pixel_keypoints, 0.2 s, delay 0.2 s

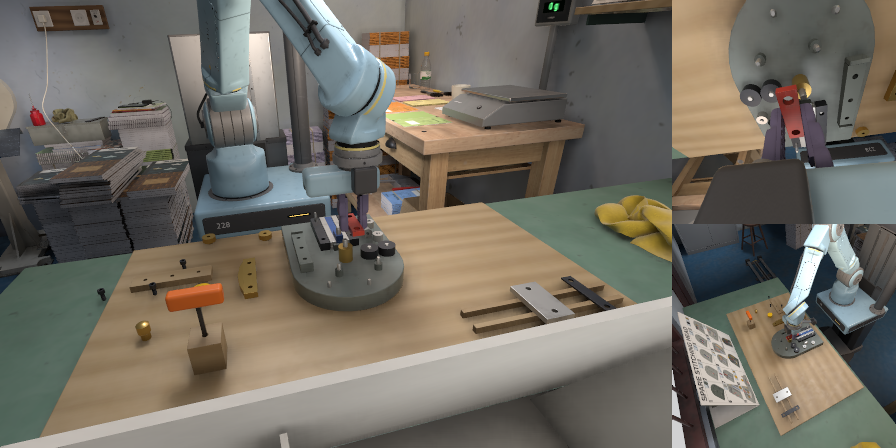R 34 -5 571, 4 90 44, -97 13 -18, 17. Camera 349, -4 -90 -44

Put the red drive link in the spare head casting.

R508381526516493522504496527
